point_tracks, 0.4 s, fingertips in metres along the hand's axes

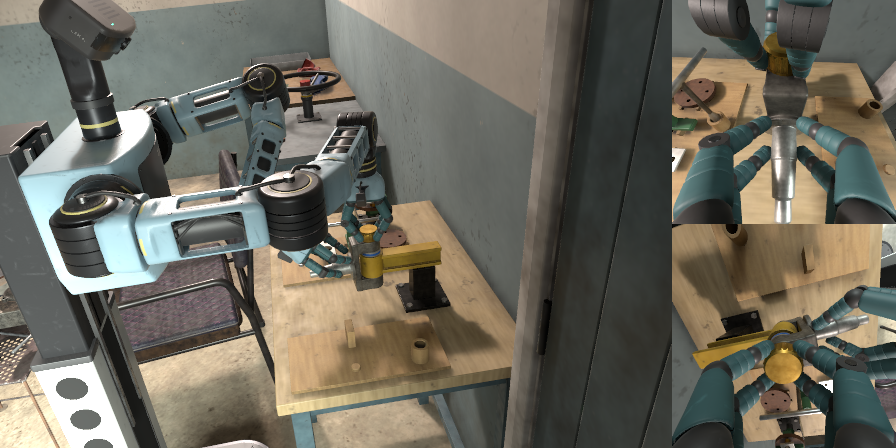R 67 15 1076, 12 87 47, -99 7 13, 18, tips 19 -17 130, 19 17 130, -19 16 130, -19 -16 130. L 7 79 1098, 83 41 38, 17 45 -87, 25, tips 18 20 131, 19 -21 131, -19 -20 131, -19 20 131. Base. Camera 715, -9 -88 -47
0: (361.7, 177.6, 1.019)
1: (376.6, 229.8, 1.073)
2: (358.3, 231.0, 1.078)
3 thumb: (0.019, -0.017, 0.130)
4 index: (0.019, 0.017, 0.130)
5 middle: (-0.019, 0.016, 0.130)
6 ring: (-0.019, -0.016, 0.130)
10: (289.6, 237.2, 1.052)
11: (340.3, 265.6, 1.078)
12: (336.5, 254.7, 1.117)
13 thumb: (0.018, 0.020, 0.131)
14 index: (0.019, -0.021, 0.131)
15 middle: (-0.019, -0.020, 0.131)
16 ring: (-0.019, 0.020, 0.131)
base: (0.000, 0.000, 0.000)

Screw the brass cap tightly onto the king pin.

0: (361.8, 177.0, 1.018)
1: (372.2, 230.9, 1.069)
2: (362.2, 229.0, 1.081)
3 thumb: (0.018, -0.008, 0.127)
4 index: (0.019, 0.002, 0.124)
5 middle: (-0.019, 0.003, 0.124)
6 ring: (-0.019, -0.004, 0.125)
10: (289.5, 237.3, 1.052)
11: (340.3, 265.6, 1.078)
12: (336.5, 254.7, 1.117)
14 index: (0.019, -0.021, 0.132)
15 middle: (-0.019, -0.004, 0.125)
16 ring: (-0.019, 0.004, 0.125)
